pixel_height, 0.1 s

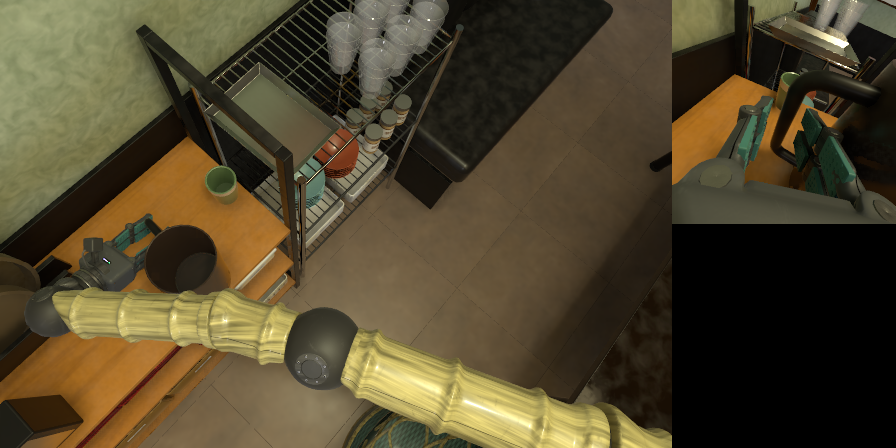R -314 935 268, 51 44 74, 83 -3 -55, 38. Camera 938, 6 95 30, 100 -6 0

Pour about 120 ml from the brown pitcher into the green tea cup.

R157229000500500500500
